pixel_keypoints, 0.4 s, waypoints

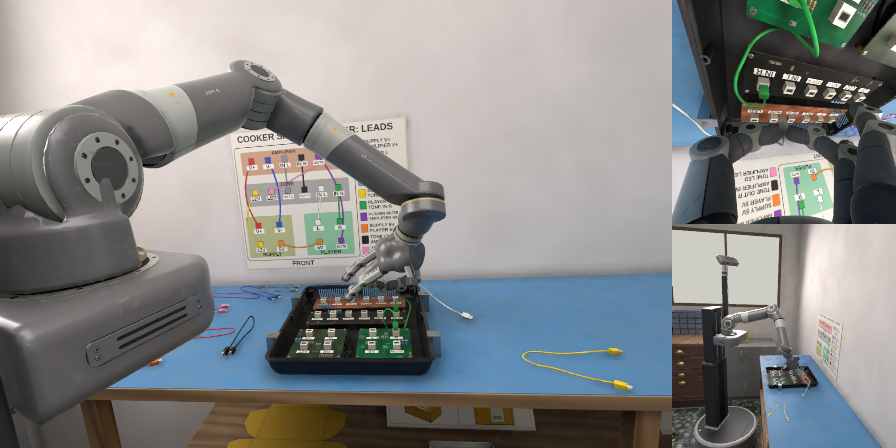R 123 159 933, -19 73 66, -98 -9 -18, 4, tips 0 -15 159, 30 95 177, 0 12 161, -30 95 177. Base. Camera 437, -8 -98 -19

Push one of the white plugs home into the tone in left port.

R556563512545609510539608511t500506496i500500500m500490494r500500500 B500500500
